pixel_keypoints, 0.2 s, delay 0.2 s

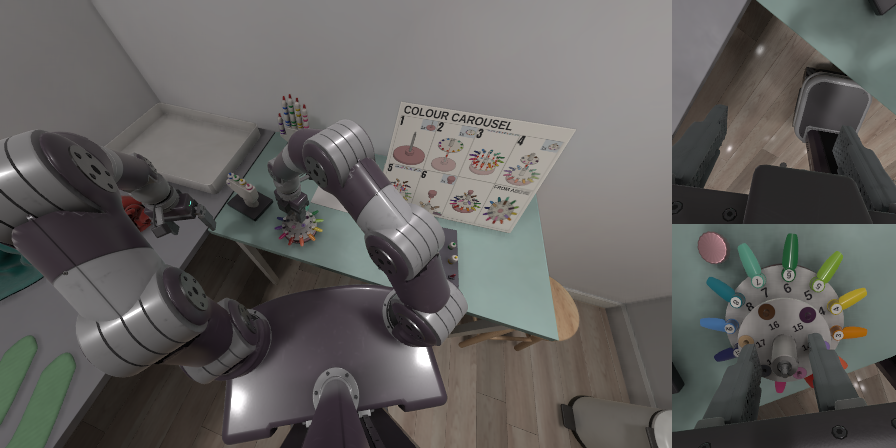R -136 -31 769, 0 50 86, 83 48 -28, 42. L -409 8 643, 0 50 87, 99 -12 7, 94. Base. Camera 744, 0 -50 -86

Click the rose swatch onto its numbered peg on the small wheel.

R452440449451469456466483455 L331467499 B500500500
